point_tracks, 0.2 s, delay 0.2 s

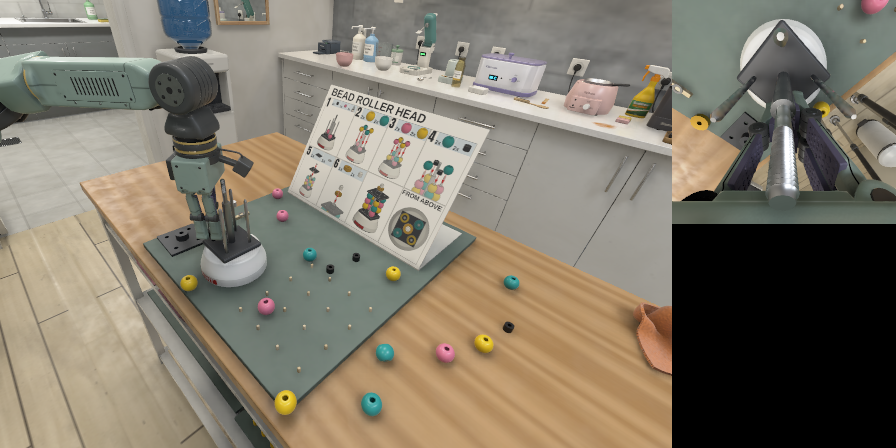R -229 5 609, -6 82 57, -2 57 -82, 13. Base. Camera 470, 6 -82 -57
0: (199.1, 165.6, 0.541)
1: (213.2, 220.7, 0.623)
2: (207.3, 231.1, 0.596)
base: (0.000, 0.000, 0.000)

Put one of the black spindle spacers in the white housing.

0: (200.2, 171.8, 0.547)
1: (213.5, 226.4, 0.627)
2: (208.8, 235.0, 0.604)
